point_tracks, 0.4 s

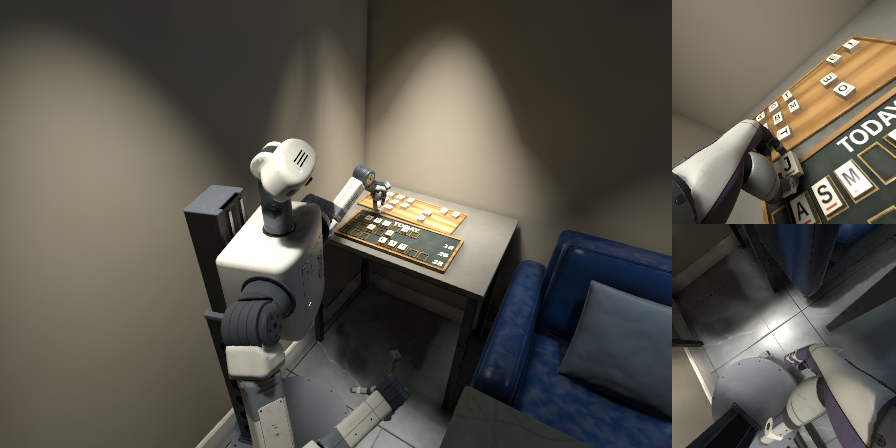R 96 524 1118, -64 30 71, 73 53 43, 96, tips 15 -12 123, 21 106 124, 4 106 125, -13 107 122, -28 104 102. L 195 -79 1663, 4 83 56, -61 46 -65, 19, tips 15 -23 124, 15 -68 125, 7 -44 64, -10 -41 57, -21 -41 51. Base. Camera 1672, -2 -84 -54
0: (396.7, 397.3, 1.032)
1: (353.2, 389.4, 1.092)
2: (379.7, 401.8, 1.143)
3: (0.015, -0.012, 0.123)
4: (0.021, 0.106, 0.124)
5: (0.004, 0.106, 0.125)
6: (-0.013, 0.107, 0.122)
7: (-0.028, 0.104, 0.102)
10: (379.1, 181.8, 1.596)
11: (376.0, 207.3, 1.651)
12: (380.5, 203.6, 1.676)
13: (0.015, -0.023, 0.124)
14: (0.015, -0.068, 0.125)
15: (0.007, -0.044, 0.064)
16: (-0.010, -0.041, 0.057)
17: (-0.021, -0.041, 0.051)
base: (0.000, 0.000, 0.000)

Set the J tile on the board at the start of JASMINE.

0: (396.7, 397.3, 1.032)
1: (353.2, 389.3, 1.092)
2: (379.7, 401.8, 1.143)
10: (362.1, 184.3, 1.598)
11: (360.4, 209.2, 1.657)
12: (363.2, 206.8, 1.673)
13: (0.016, -0.036, 0.121)
14: (0.017, -0.055, 0.122)
15: (0.007, -0.045, 0.063)
16: (-0.010, -0.044, 0.056)
17: (-0.021, -0.042, 0.051)
